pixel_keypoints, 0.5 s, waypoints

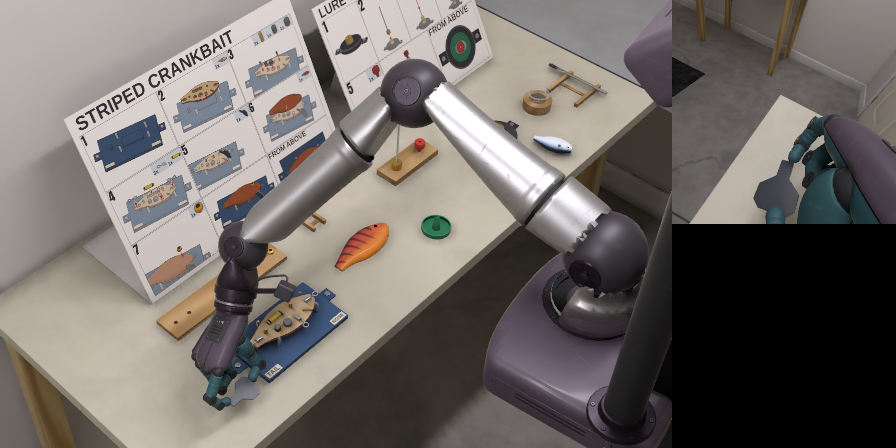R -149 266 1644, 25 81 53, -62 56 -55, 30, tips 16 16 108, 16 76 108, 6 45 63, -10 42 56, -22 42 51. Base. Camera 1408, 1 -70 -71

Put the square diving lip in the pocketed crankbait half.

R465651498468697514449710524t500508498i501493497m500500500r500500501l500500500 B500500500
